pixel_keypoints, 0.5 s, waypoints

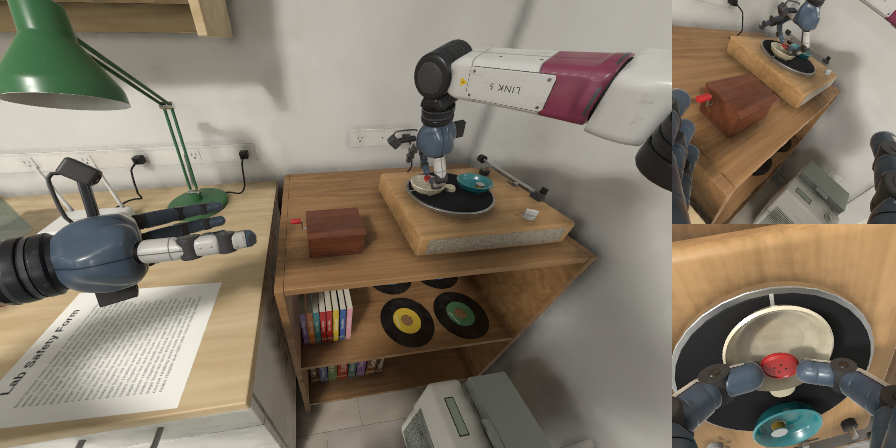R 227 -111 568, 19 64 74, -8 -74 66, 21, tips 0 -23 129, 23 90 139, 0 16 131, -23 94 136. L -146 7 306, 80 -21 57, 60 14 -79, 126, tips 0 76 145, 23 -74 147, 0 -74 147, -23 -74 147. Camera 371, 0 -79 -62

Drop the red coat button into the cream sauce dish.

R597362500595441494587421506t500496500i500501499m500507500r500501500 L264544500
